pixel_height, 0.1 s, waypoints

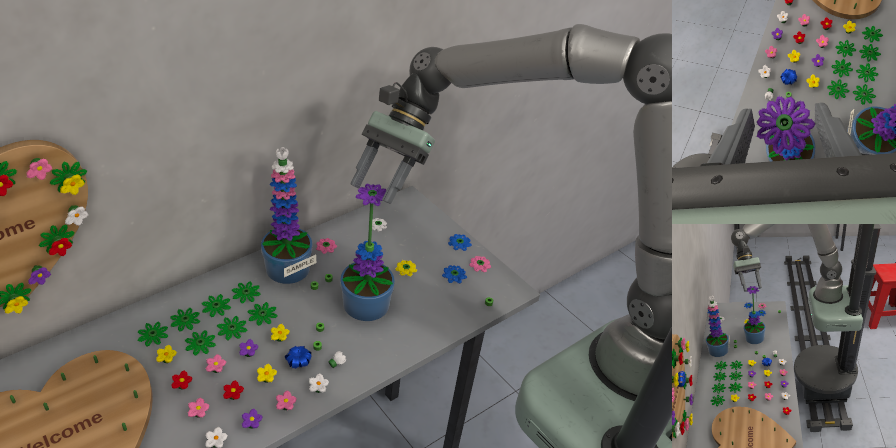R 71 759 954, -44 71 -55, -78 0 62, 57. Camera 1050, 1 66 75, 100 -1 0

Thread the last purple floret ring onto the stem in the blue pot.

R372194276500499501494
